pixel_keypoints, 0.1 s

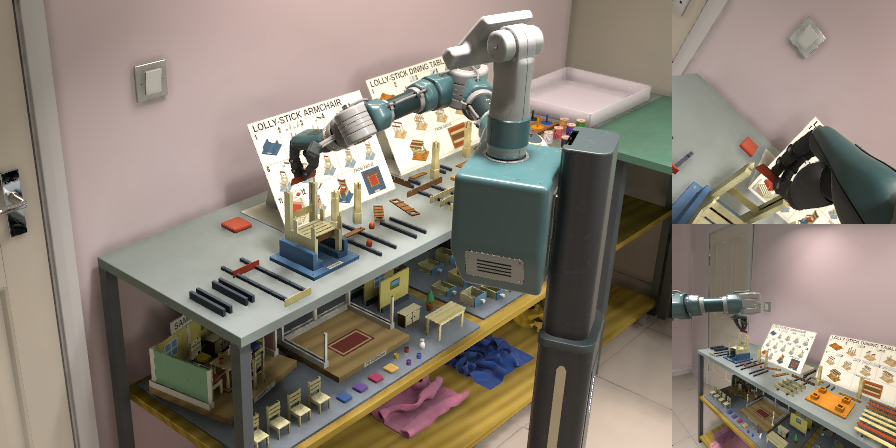R -75 -112 2150, -14 72 68, -74 -53 41, 0, tips 15 41 124, 23 53 126, 6 53 125, -10 42 56, -22 42 51. Base. Camera 1037, 1 -90 -43

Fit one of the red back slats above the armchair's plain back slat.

R470363503467430503461423503t501514495i498493497m499493497r500500500l500500500 B500500500
